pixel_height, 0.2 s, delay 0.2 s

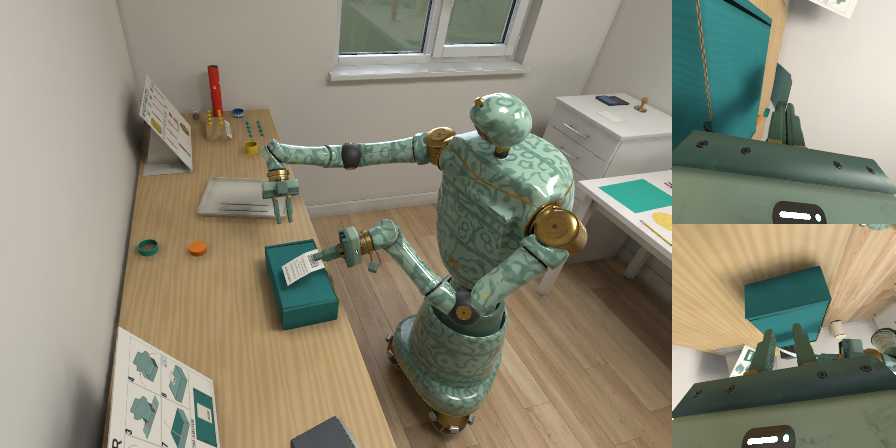R -109 829 1053, 19 76 -62, 95 1 30, 25. L 2 817 873, -93 22 -29, -20 -98 -7, 0. Base. Camera 972, 4 62 78, 100 -6 0

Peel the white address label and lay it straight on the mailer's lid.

R283219143 L311247144500501500501 B500500500
